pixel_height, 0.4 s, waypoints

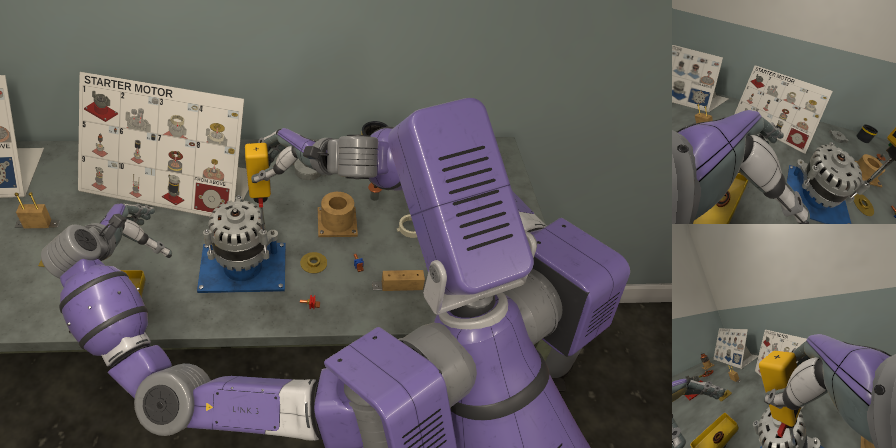R -127 813 895, -72 69 -8, -29 -19 94, 34, tips 26 28 126, 21 79 127, 3 75 128, -13 70 123. L -328 911 823, 62 71 34, 47 0 -88, 96, tips 15 13 123, 21 -105 124, 4 -107 125, -13 -107 122. Base. Camera 1151, 2 73 68, 100 -2 0

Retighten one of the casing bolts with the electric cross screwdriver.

R259165349500500499486t495539484i500483498m501487497r501489497 L156231240t500500500i500500500m500500499r500500500
